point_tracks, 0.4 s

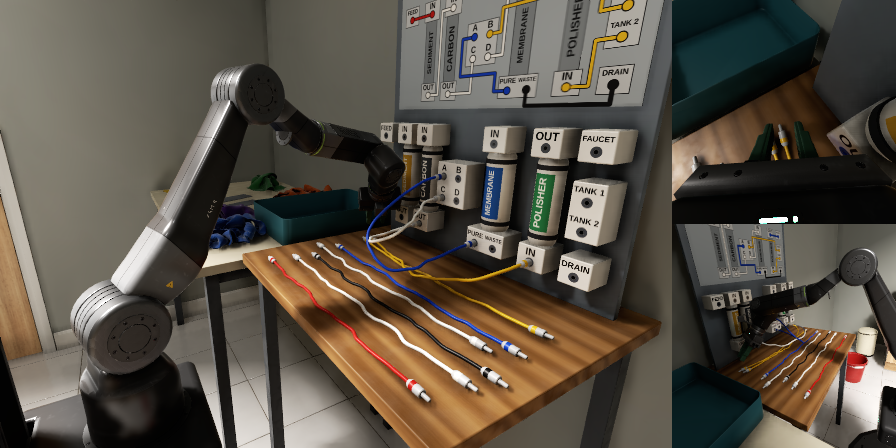R 115 -15 1099, -2 55 83, 100 -3 4, 29. Base. Camera 1171, -1 -96 -29
0: (379.4, 192.1, 0.999)
1: (366.1, 217.9, 1.098)
2: (382.9, 217.4, 1.100)
base: (0.000, 0.000, 0.000)

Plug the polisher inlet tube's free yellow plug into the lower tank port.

0: (381.5, 198.4, 0.992)
1: (368.8, 223.9, 1.091)
2: (382.9, 223.4, 1.094)
